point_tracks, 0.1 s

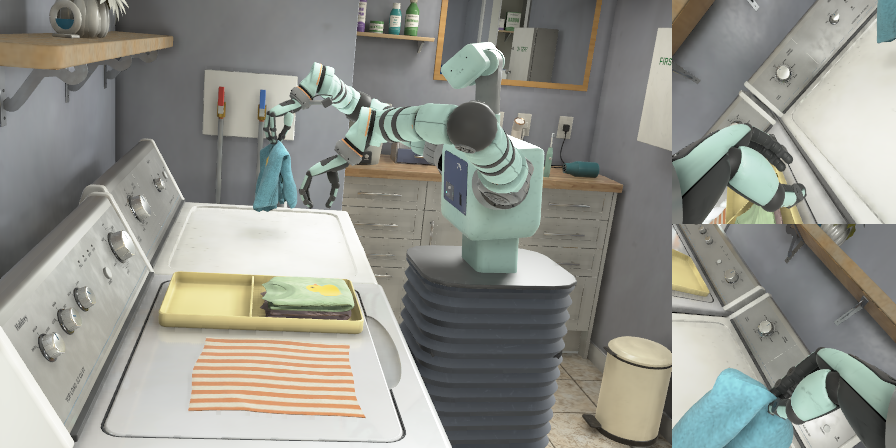R -159 -220 1873, -20 96 21, -89 -9 -45, 0, tips 10 30 105, 18 41 105, 5 44 106. L -37 -47 1575, -8 96 26, 99 5 11, 26, tips 13 -20 104, 18 -58 105, 3 -59 105. Base. Camera 529, 8 -96 -26
0: (283.0, 93.5, 1.848)
1: (278.0, 139.6, 1.877)
2: (270.9, 138.5, 1.868)
3: (0.010, 0.030, 0.105)
4: (0.018, 0.041, 0.105)
5: (0.005, 0.044, 0.106)
10: (322.3, 147.9, 1.545)
11: (328.8, 202.3, 1.578)
12: (307.9, 201.2, 1.573)
13: (0.013, -0.020, 0.104)
14: (0.018, -0.058, 0.105)
15: (0.003, -0.059, 0.105)
base: (0.000, 0.000, 0.000)

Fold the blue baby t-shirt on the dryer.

0: (281.5, 92.7, 1.845)
1: (275.8, 138.8, 1.875)
2: (268.5, 137.5, 1.868)
3: (0.015, 0.053, 0.095)
4: (0.016, 0.028, 0.098)
5: (0.004, 0.035, 0.101)
10: (322.3, 147.9, 1.544)
11: (328.9, 202.4, 1.578)
12: (307.8, 201.3, 1.573)
13: (0.013, -0.019, 0.105)
14: (0.018, -0.059, 0.105)
